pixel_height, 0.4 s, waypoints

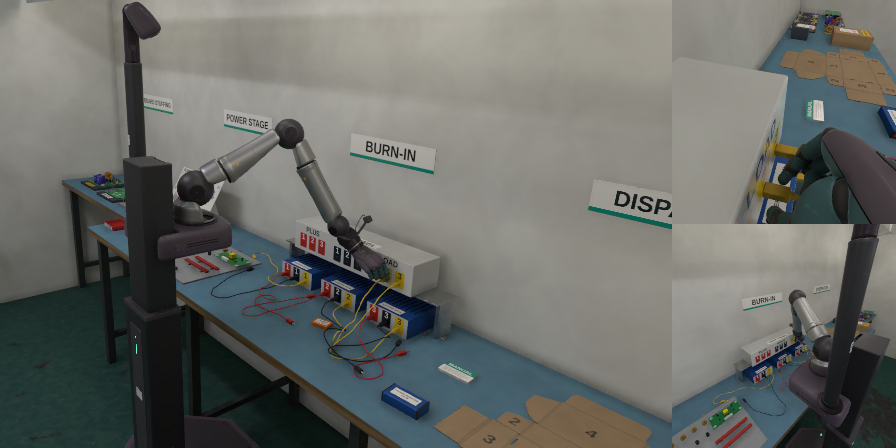R 199 711 1708, 40 86 31, 60 0 -80, 12, tips 14 29 124, 15 68 125, 7 45 65, -10 42 57, -22 41 52. Base. Camera 887, 2 29 96, 100 -5 0

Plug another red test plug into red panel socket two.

R369271201500502499504t501496501i500500501m499499509r500499506l501498506 B500500500
